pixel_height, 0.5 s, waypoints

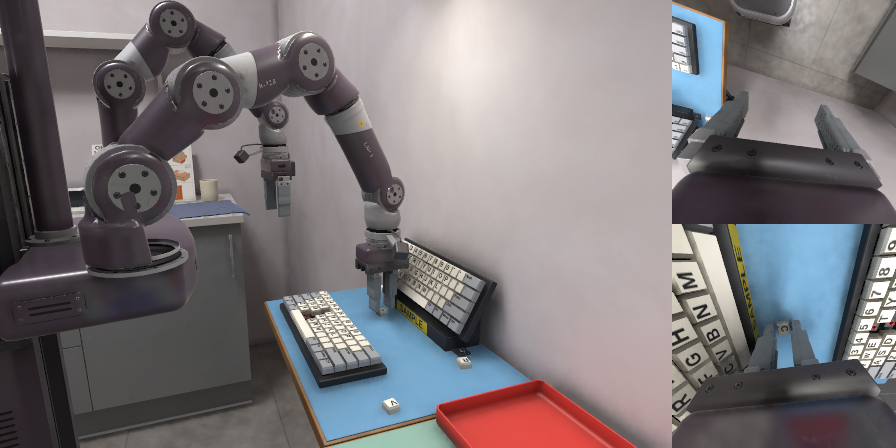R 86 343 788, 0 100 -1, -90 -1 -44, 24. L -149 192 1032, 0 100 0, -44 0 90, 94. Base. Camera 369, 0 22 98, 100 2 0

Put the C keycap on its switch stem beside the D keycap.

R381306017500500500490 L276207177500500500500 B500500500
